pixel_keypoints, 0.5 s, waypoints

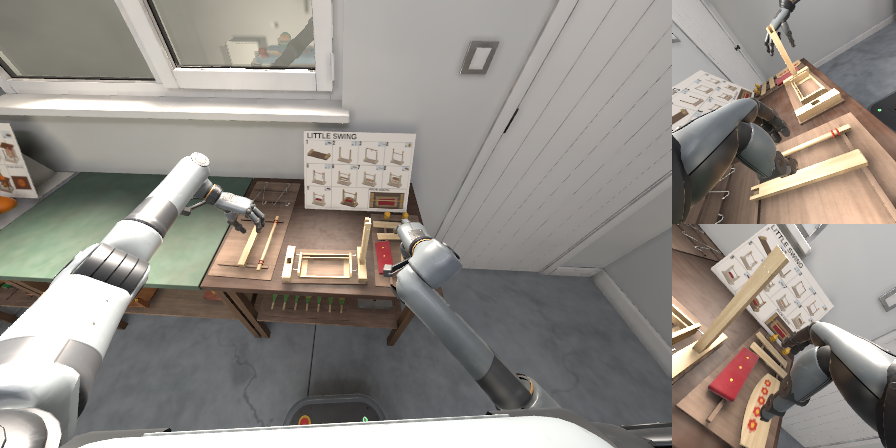R 195 67 644, 16 44 89, -7 -89 45, 94, tips 17 -8 123, 29 102 125, 6 102 125, -13 40 66. L -283 15 741, 16 73 66, -99 15 7, 36, tips 16 -21 124, 26 -73 125, 6 -73 125, -13 -40 66. Base. Camera 1415, 0 -67 -74

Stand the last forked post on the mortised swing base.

R572507500571560503562509497t500500501i500499500m500500500r500500500 L401476522404511537420512537t500500500i500500500r500500499
